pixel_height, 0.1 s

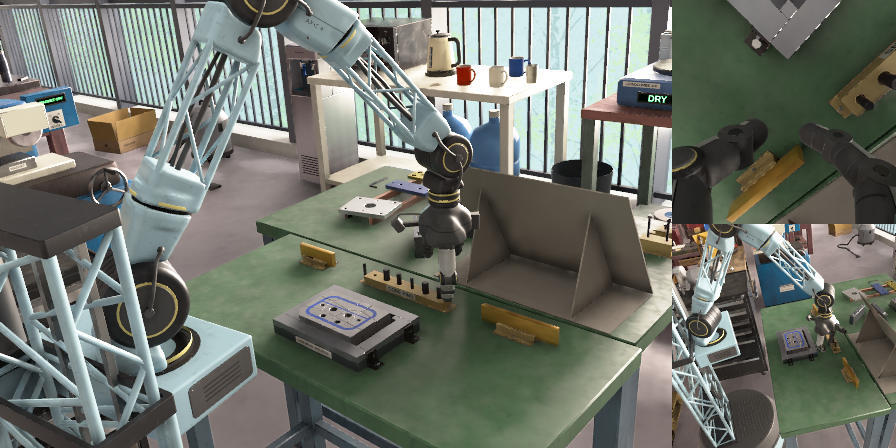R 161 660 1237, -1 100 3, 8 -2 100, 27, tips 0 -27 176, 30 123 159, 0 24 178, -30 124 157. Camera 767, -4 38 92, 100 9 0

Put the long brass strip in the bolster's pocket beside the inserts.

R474284104501538499501t500500500i500502498m500500500r500501500
